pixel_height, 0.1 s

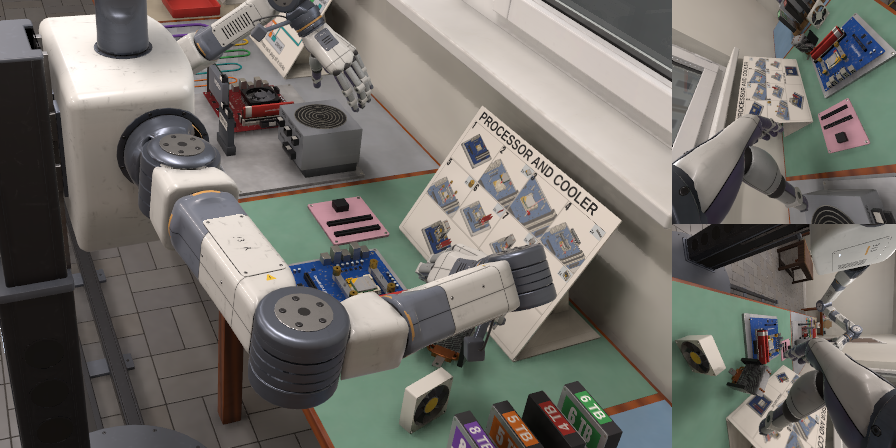R 251 789 984, 33 79 52, -84 0 54, 96, tips 16 -12 123, 21 102 125, 4 106 125, -13 107 122, -28 103 103. L 66 765 1591, 25 94 23, -69 0 73, 96, tips 15 12 123, 21 -106 124, 4 -107 125, -12 -107 122, -27 -103 103. Camera 1008, 5 56 83, 100 -8 0

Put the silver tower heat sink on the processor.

R460291200498495502500t500500500i500504499m500499500r500500500l500502499 L336093243500500500500t500501500i500500500m500500500r500500500l499498499
